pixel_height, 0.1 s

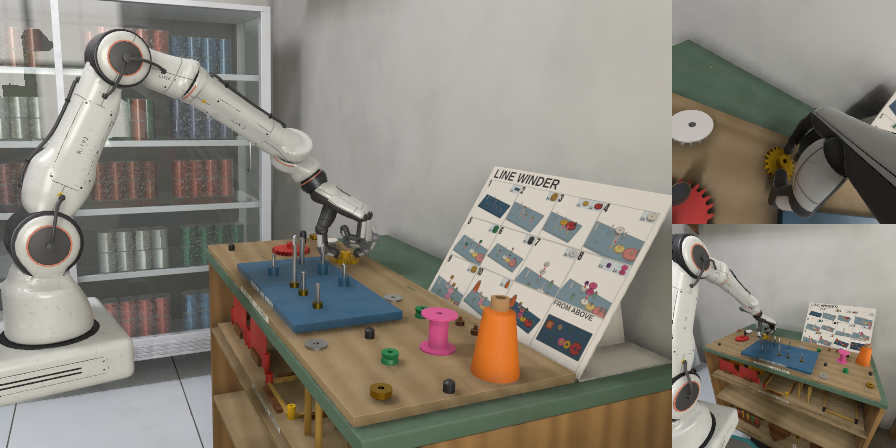R 32 366 1391, 0 100 0, 100 0 9, 17, tips 24 39 155, 24 93 156, 9 61 105, -14 57 94, -30 55 85. Base. Camera 389, 0 20 98, 100 -2 0

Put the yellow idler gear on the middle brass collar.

R345258023500500500497t500503499i500498500m500501499r500500500l500500500 B500500500
